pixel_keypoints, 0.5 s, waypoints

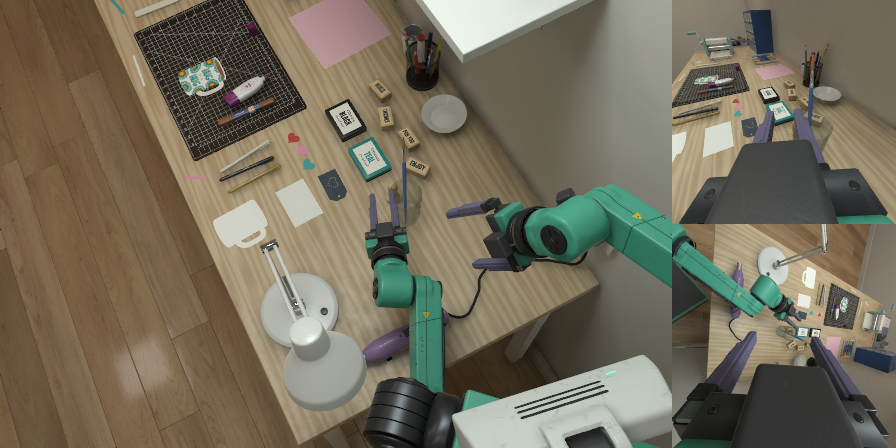R 206 23 1071, -39 7 92, -48 -87 -14, 80. L 96 -52 1416, -4 -75 65, 98 -14 -11, 28. Camera 1423, -10 -41 -91

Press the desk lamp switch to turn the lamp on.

R678513501 L507568476498541505490549501
